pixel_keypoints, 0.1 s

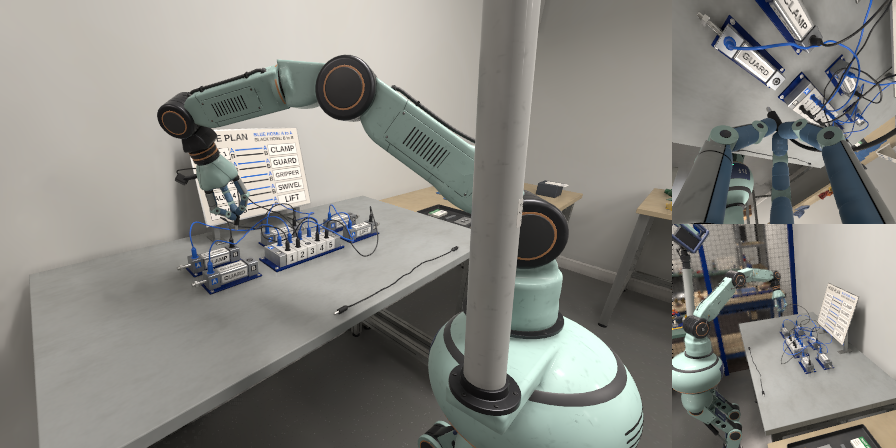R -248 -34 820, 25 75 62, 52 -64 57, 5, tips 0 -19 146, 7 -2 141, -6 -2 142. Base. Camera 1321, 3 -93 -36

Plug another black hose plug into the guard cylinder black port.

R382444540405500547412487547t500501500i485497490m513497492 B500500500
